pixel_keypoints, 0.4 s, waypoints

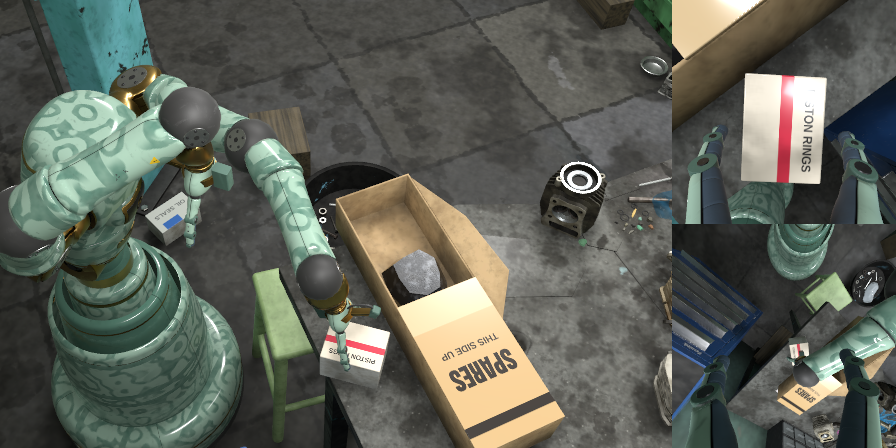R -165 -17 974, -2 59 81, 36 -75 55, 83, tips 0 -49 96, 0 49 97. L 30 185 1217, 31 63 72, -27 78 -56, 83, tips 0 49 96, 0 -49 97. Camera 1181, 2 -59 -81

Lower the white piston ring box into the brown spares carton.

R360387500353525500389437500 L495620517510716519524643513t500492500i500508500
